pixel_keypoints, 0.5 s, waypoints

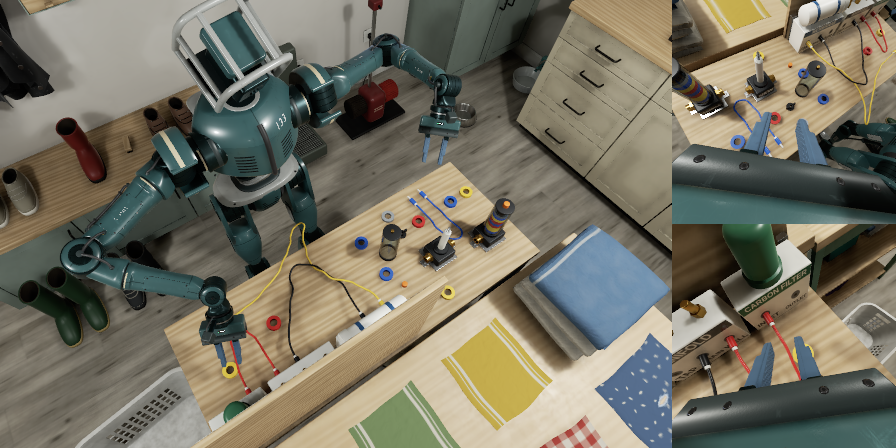R -278 361 1125, 12 93 35, -98 16 -8, 29. L 286 -193 1258, -12 93 35, -98 -17 10, 35. Base. Camera 1264, -1 -50 -87

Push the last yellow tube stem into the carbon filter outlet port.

R393606548394664542378653555 L603341500 B500500500
